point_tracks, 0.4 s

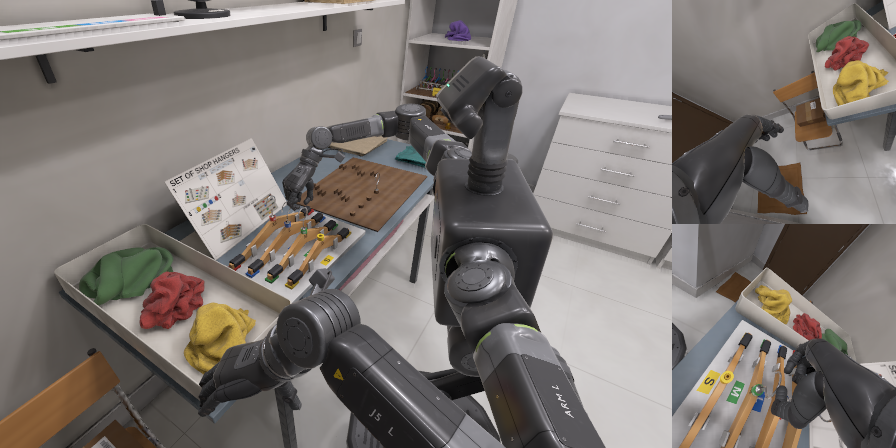R -109 -53 1153, 0 82 58, -65 43 -62, 10, tips 17 29 106, 18 65 108, 6 44 74, -10 40 66, -21 39 60. L -118 253 536, 0 82 57, 98 10 -15, 96, tips 15 12 123, 21 -106 124, 4 -106 125, -13 -107 122, -28 -104 102. Base. Camera 806, 0 -82 -57
0: (298.3, 172.3, 1.084)
1: (303.8, 204.4, 1.163)
2: (297.1, 208.3, 1.144)
3: (0.017, 0.029, 0.106)
4: (0.018, 0.065, 0.108)
5: (0.006, 0.044, 0.074)
6: (-0.010, 0.040, 0.066)
7: (-0.021, 0.039, 0.060)
10: (242.9, 343.2, 0.467)
11: (293.1, 401.7, 0.527)
12: (218.0, 388.5, 0.544)
13: (0.015, 0.012, 0.123)
14: (0.021, -0.106, 0.124)
15: (0.004, -0.106, 0.125)
16: (-0.013, -0.107, 0.122)
17: (-0.028, -0.104, 0.102)
base: (0.000, 0.000, 0.000)

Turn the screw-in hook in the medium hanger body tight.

0: (298.3, 174.9, 1.086)
1: (300.6, 206.3, 1.167)
2: (300.3, 211.4, 1.142)
3: (0.018, 0.029, 0.107)
4: (0.018, 0.065, 0.107)
5: (0.006, 0.044, 0.075)
10: (242.1, 343.3, 0.467)
11: (292.5, 401.7, 0.527)
12: (217.4, 388.5, 0.544)
